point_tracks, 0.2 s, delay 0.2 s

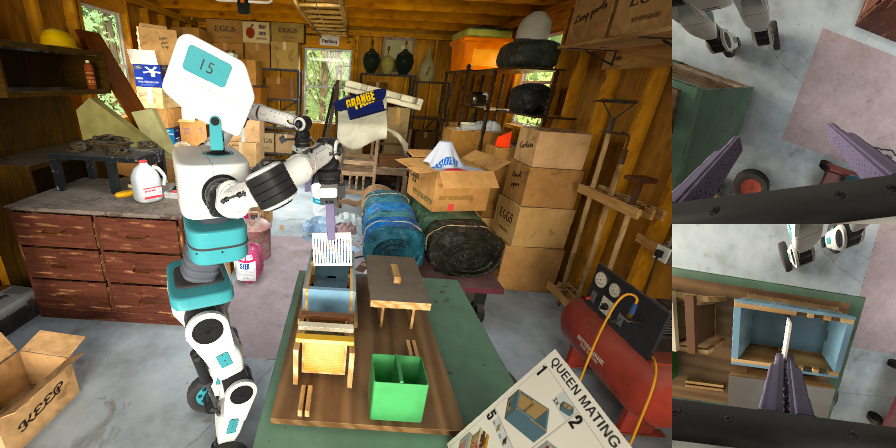R -14 33 1063, 3 93 38, 3 -38 93, 3. L -150 -173 1542, -5 93 37, -44 -36 83, 128. Base. Camera 689, 5 -93 -37
0: (328.9, 196.2, 1.018)
1: (330.3, 235.6, 1.053)
2: (330.6, 232.5, 1.074)
10: (301.2, 156.1, 1.497)
11: (295.0, 179.1, 1.603)
12: (307.1, 188.1, 1.481)
base: (0.000, 0.000, 0.000)

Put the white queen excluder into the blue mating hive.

0: (328.0, 200.2, 1.022)
1: (329.5, 239.2, 1.058)
2: (329.8, 236.4, 1.076)
